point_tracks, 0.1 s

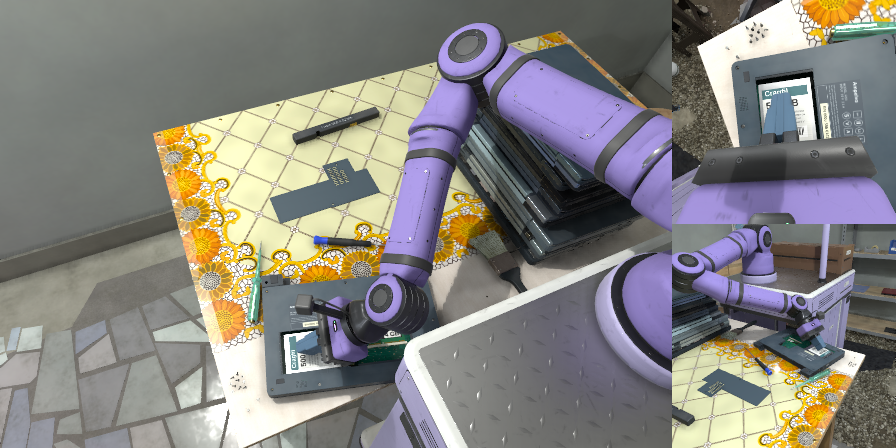R -46 209 767, -73 47 50, -15 -82 55, 0. Camera 798, 4 -55 -83
0: (361.2, 320.4, 0.706)
1: (308.6, 351.5, 0.761)
2: (307.2, 340.0, 0.772)

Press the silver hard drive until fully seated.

0: (361.4, 322.0, 0.712)
1: (309.6, 352.9, 0.768)
2: (308.2, 341.5, 0.779)
